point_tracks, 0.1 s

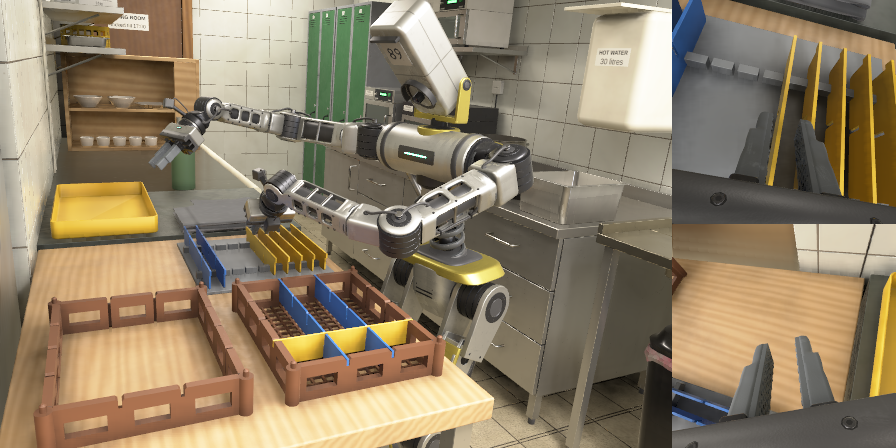R -452 -153 1402, -53 75 -39, -76 -22 61, 20. L -189 12 1390, -33 45 83, 92 -7 40, 20. Base. Camera 497, 6 -96 -28
0: (186.8, 130.1, 1.449)
1: (161.1, 163.8, 1.389)
2: (152.2, 161.3, 1.414)
10: (270.9, 205.3, 1.290)
11: (267.5, 227.4, 1.398)
12: (252.0, 228.5, 1.382)
base: (0.000, 0.000, 0.000)

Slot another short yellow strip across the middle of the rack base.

0: (186.7, 130.1, 1.449)
1: (161.1, 163.8, 1.389)
2: (152.1, 161.3, 1.414)
10: (270.9, 207.4, 1.291)
11: (267.5, 229.2, 1.399)
12: (252.0, 230.4, 1.383)
